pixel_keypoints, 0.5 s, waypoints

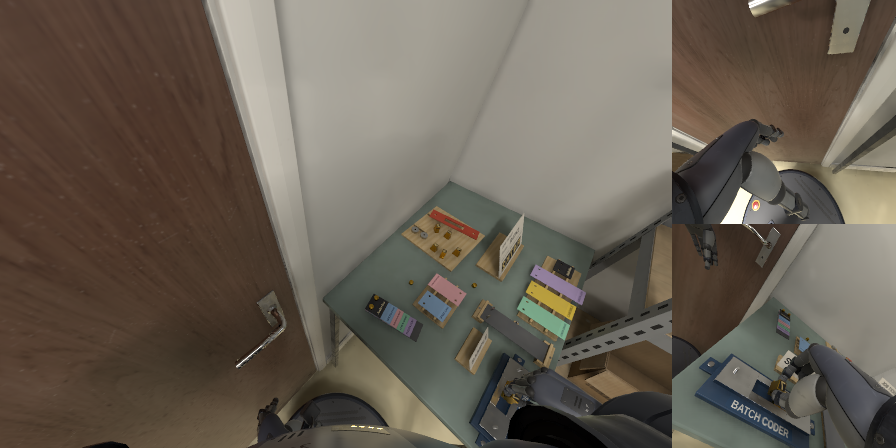R 394 379 517, -14 54 83, -69 -66 31, 3, tips 17 35 124, 17 60 125, 6 45 63, -10 43 56, -22 42 51. L -95 441 545, 29 37 88, 93 13 -35, 96, tips 15 12 123, 21 -106 124, 4 -106 125, -13 -107 122, -28 -104 102. Base. Camera 696, 0 -66 -75

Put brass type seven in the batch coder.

R730766512681762515675752511t503518494i501483493m500500500r500500500l500500500 L430815500 B500500500
